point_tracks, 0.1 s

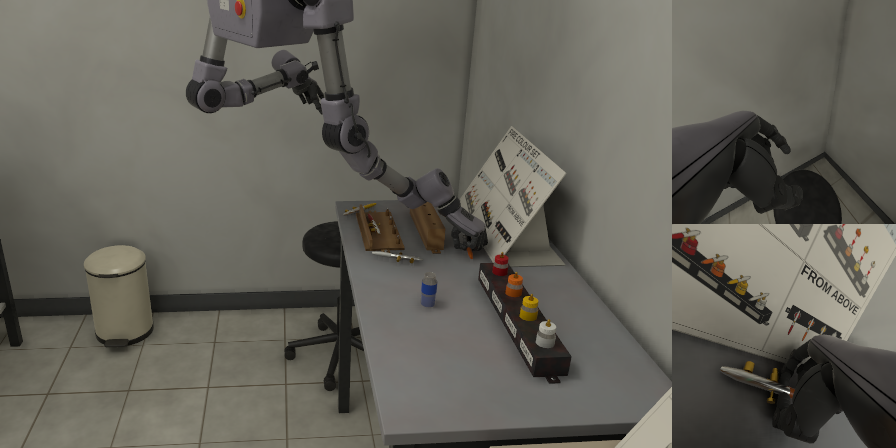R 373 78 1833, 2 91 41, 95 12 -30, 1, tips 15 33 107, 21 54 109, 5 43 68, -11 40 60, -27 38 55. L -48 -396 2237, 46 82 34, -8 42 -91, 28, tips 15 -17 125, 23 -76 126, 5 -43 74, -11 -40 66, -27 -38 59. Base. Camera 826, 1 -91 -42
0: (471.4, 211.4, 1.783)
1: (464.9, 250.4, 1.836)
2: (472.3, 251.3, 1.830)
3: (0.015, 0.033, 0.107)
4: (0.021, 0.054, 0.109)
5: (0.005, 0.043, 0.068)
6: (-0.011, 0.040, 0.060)
7: (-0.027, 0.038, 0.055)
10: (304.2, 75.2, 2.196)
11: (320.1, 108.7, 2.215)
12: (321.5, 105.1, 2.259)
13: (0.015, -0.017, 0.125)
14: (0.023, -0.076, 0.126)
15: (0.005, -0.043, 0.074)
16: (-0.011, -0.040, 0.066)
17: (-0.027, -0.038, 0.059)
base: (0.000, 0.000, 0.000)

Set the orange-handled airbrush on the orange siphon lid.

0: (471.2, 211.8, 1.783)
1: (464.8, 250.8, 1.835)
2: (472.0, 251.7, 1.829)
3: (0.017, 0.041, 0.104)
4: (0.021, 0.046, 0.105)
5: (0.005, 0.043, 0.066)
6: (-0.011, 0.041, 0.058)
7: (-0.027, 0.038, 0.053)
10: (304.1, 75.2, 2.196)
11: (320.1, 108.7, 2.215)
12: (321.5, 105.1, 2.258)
15: (0.005, -0.043, 0.073)
16: (-0.011, -0.041, 0.066)
